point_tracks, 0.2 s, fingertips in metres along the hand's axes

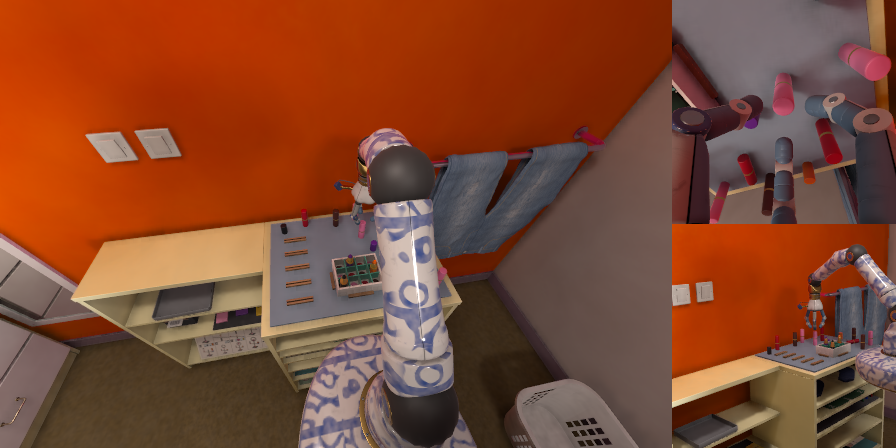R 94 -26 843, 0 68 73, 68 -54 50, 43, tips 0 -29 147, 25 15 147, -26 15 146. Base. Camera 1551, 0 -68 -73
0: (365.8, 187.7, 0.755)
1: (356.8, 220.4, 0.827)
2: (368.3, 210.7, 0.858)
3 thumb: (0.000, -0.029, 0.147)
4 index: (0.025, 0.015, 0.147)
5 middle: (-0.026, 0.015, 0.146)
base: (0.000, 0.000, 0.000)

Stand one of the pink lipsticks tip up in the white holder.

0: (365.3, 189.9, 0.760)
1: (357.3, 221.3, 0.835)
2: (366.9, 213.3, 0.861)
3 thumb: (0.000, -0.024, 0.147)
4 index: (0.020, 0.012, 0.147)
5 middle: (-0.022, 0.013, 0.146)
